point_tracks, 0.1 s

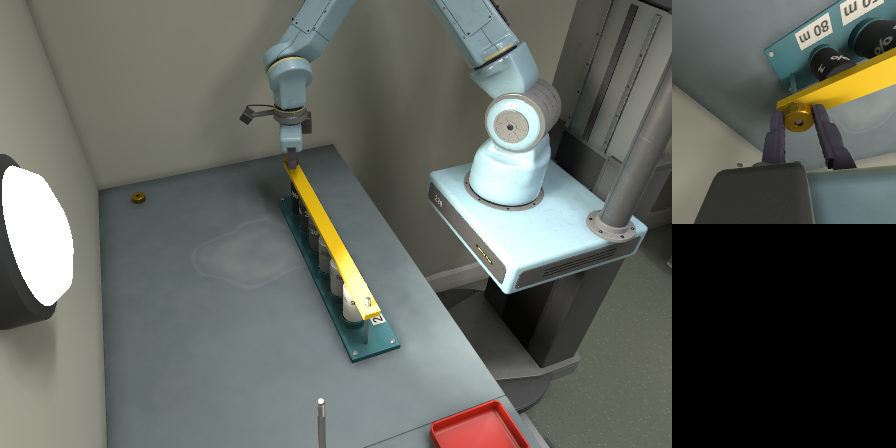R -94 -150 1100, -1 75 66, 7 66 -75, 29. Camera 736, 0 -76 -65
0: (288.6, 102.9, 1.021)
1: (291.2, 147.2, 1.118)
2: (291.4, 159.7, 1.082)

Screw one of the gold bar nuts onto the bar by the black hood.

0: (289.1, 103.1, 1.020)
1: (292.2, 148.6, 1.114)
2: (291.3, 158.6, 1.085)
